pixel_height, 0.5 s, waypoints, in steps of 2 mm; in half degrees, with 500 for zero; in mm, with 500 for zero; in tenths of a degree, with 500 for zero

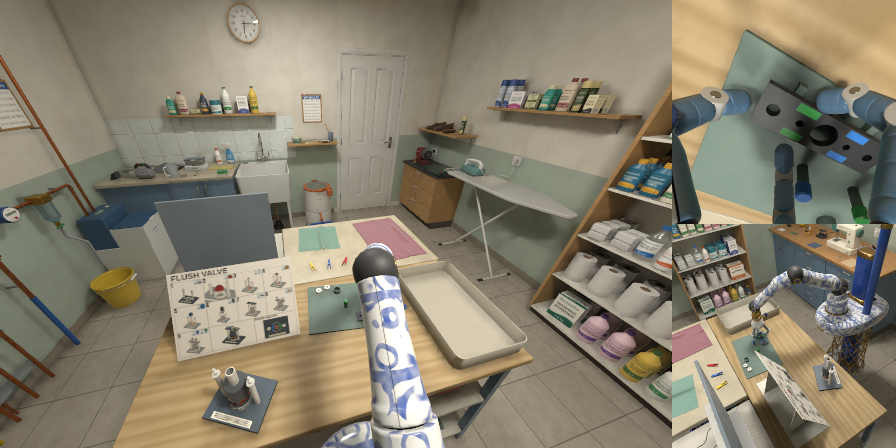R 191 772 605, 7 100 1, -99 8 -13, 58, tips 0 -37 139, 32 18 138, -31 18 139. Base. Camera 1624, 0 51 86, 100 0 0

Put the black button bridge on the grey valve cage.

R382312422500499500493t500504496i495497494m504498494 B500500500
